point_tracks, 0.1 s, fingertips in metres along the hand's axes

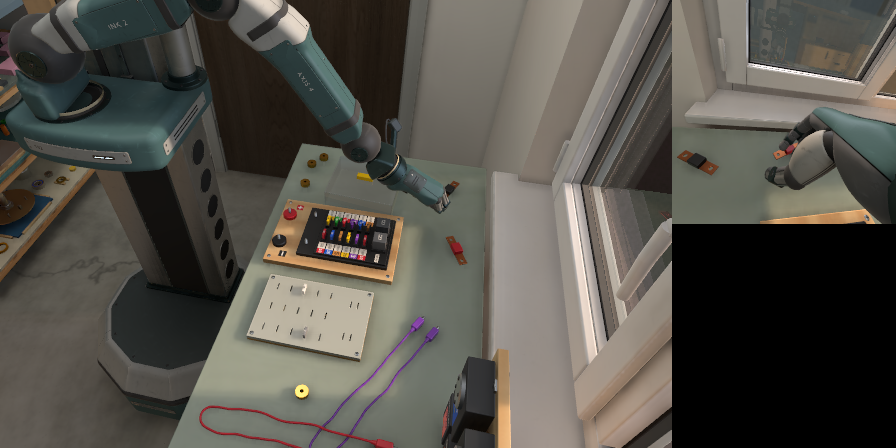R 205 -47 1053, 30 32 90, 78 46 -42, 18, tips 15 23 125, 15 70 125, 6 43 74. Base. Camera 1533, -1 -68 -73
0: (422.1, 179.1, 0.946)
1: (422.3, 197.5, 1.062)
2: (437.5, 205.3, 1.045)
3 thumb: (0.015, 0.023, 0.125)
4 index: (0.015, 0.070, 0.125)
5 middle: (0.006, 0.043, 0.074)
base: (0.000, 0.000, 0.000)

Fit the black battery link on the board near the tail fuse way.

0: (426.1, 178.7, 0.955)
1: (429.6, 193.7, 1.070)
2: (444.5, 201.7, 1.053)
4 index: (0.015, 0.070, 0.126)
